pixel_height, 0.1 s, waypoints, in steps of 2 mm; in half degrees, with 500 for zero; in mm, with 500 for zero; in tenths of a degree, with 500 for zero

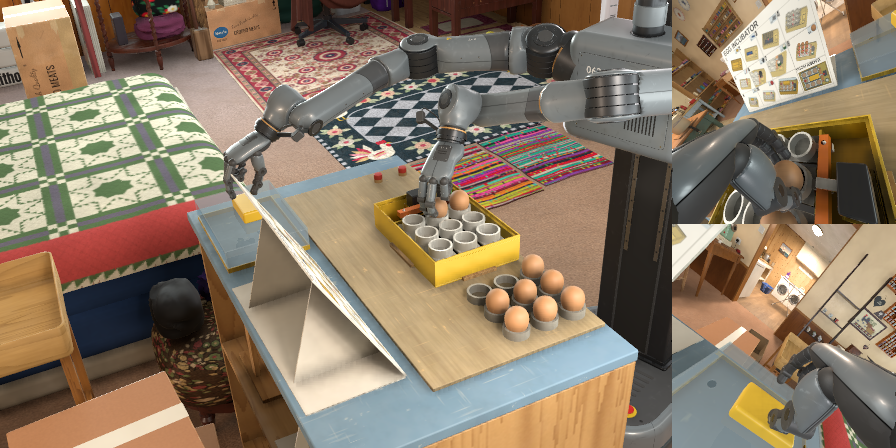R -285 802 1527, -16 98 -7, -90 -18 -39, 22, tips 16 20 123, 26 72 125, 6 44 75, -13 40 67. L 145 826 1441, 1 100 2, 48 -2 88, 41, tips 17 -17 124, 26 -73 125, 6 -75 125, -13 -42 57. Base. Camera 1704, -4 51 86, 100 9 0

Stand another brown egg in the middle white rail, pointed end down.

R242189451500499500499t500500500i500500500m500500500r500500500 L434200442500500500511t500506500i501493500m500495500r500500506 B500500500
